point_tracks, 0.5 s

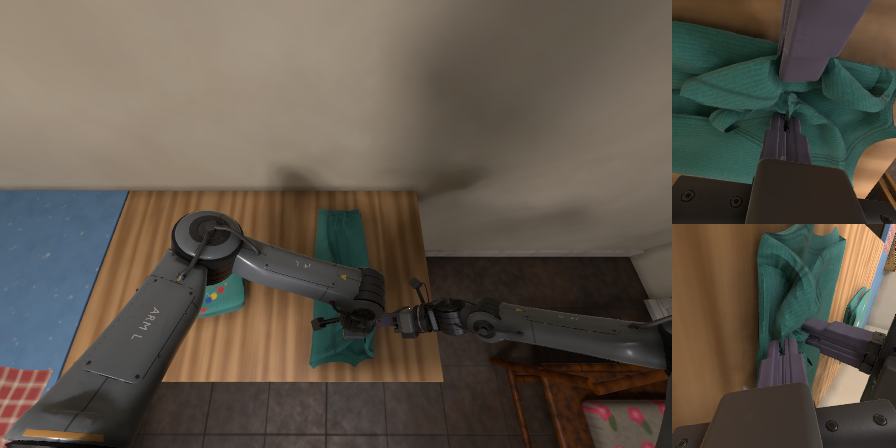R 108 269 731, -82 23 52, -55 -9 -83, 3. L 39 271 733, -4 41 91, 0 91 -41, 3. Base. Head 0 66. Camera 815, 0 -41 -91
0: (415.5, 317.2, 0.669)
1: (375.2, 318.1, 0.741)
2: (371.6, 320.0, 0.721)
10: (353.1, 316.1, 0.623)
11: (348.8, 323.9, 0.728)
12: (348.6, 315.0, 0.738)
base: (0.000, 0.000, 0.000)
head: (0.000, 1.150)

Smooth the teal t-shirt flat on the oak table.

0: (415.5, 317.2, 0.669)
1: (375.1, 318.2, 0.740)
2: (371.8, 319.9, 0.722)
10: (343.1, 315.0, 0.614)
11: (341.4, 322.8, 0.719)
12: (341.3, 314.5, 0.728)
